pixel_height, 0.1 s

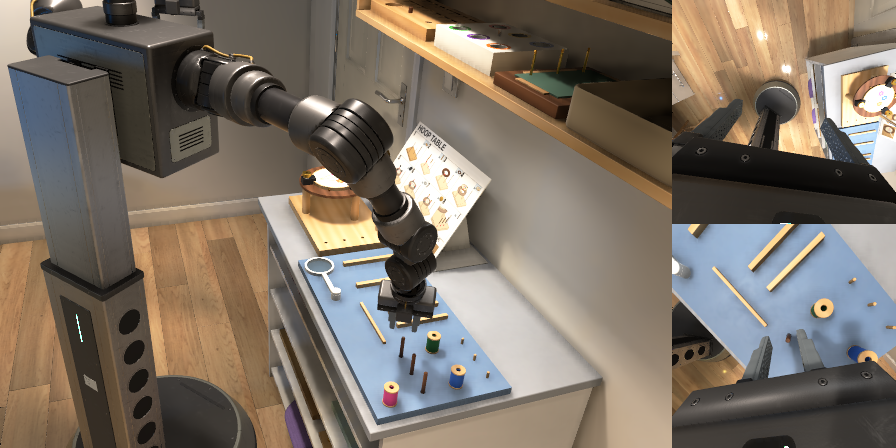R 182 825 1017, 7 94 34, 98 0 -19, 36. L -412 431 1725, 0 100 0, 99 0 -13, 110. Base. Camera 930, 2 50 87, 100 -5 0

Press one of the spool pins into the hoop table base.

R404324105500500500500 L179040499 B500500500
